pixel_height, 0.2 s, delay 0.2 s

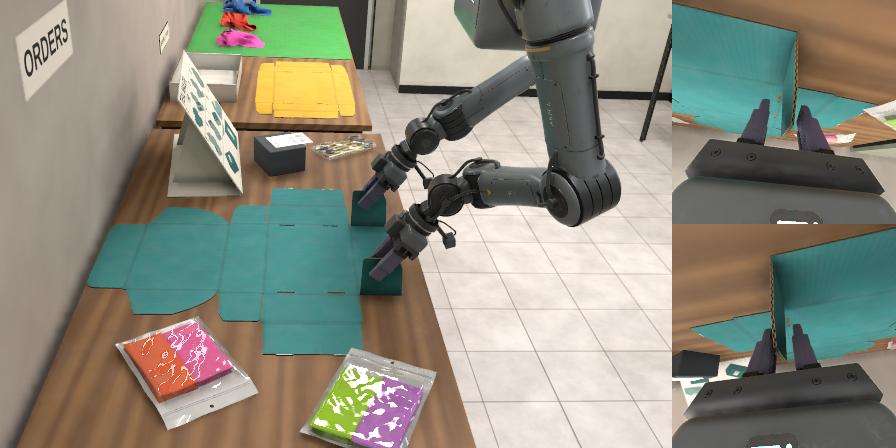R 108 789 1527, -58 81 -3, 5 0 -100, 26. L 123 790 1232, -59 81 -3, 5 0 -100, 40. Base. Camera 863, 2 49 87, 100 -5 0

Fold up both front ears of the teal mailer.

R363199072500500500474 L376266072500500500460 B500500500
